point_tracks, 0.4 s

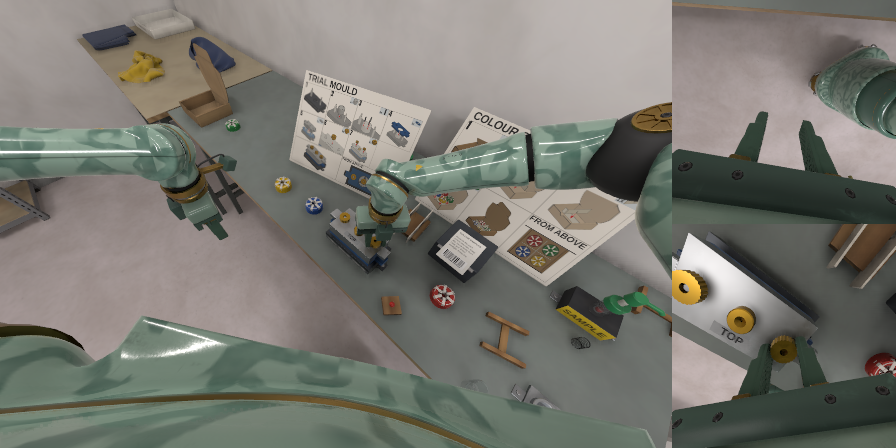R 101 44 600, 0 57 82, 100 -4 3, 29. L -267 6 531, 0 56 83, 56 69 -46, 39. Base. Camera 613, 0 -56 -83
0: (382.3, 211.9, 0.501)
1: (364.9, 240.8, 0.599)
2: (384.0, 239.9, 0.601)
10: (189.8, 189.9, 0.431)
11: (221.4, 234.9, 0.517)
12: (212.9, 217.0, 0.544)
base: (0.000, 0.000, 0.000)

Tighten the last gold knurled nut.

0: (382.7, 211.6, 0.501)
1: (371.8, 237.6, 0.604)
2: (377.7, 242.5, 0.596)
10: (189.9, 189.9, 0.431)
11: (221.5, 235.0, 0.517)
12: (213.0, 217.0, 0.544)
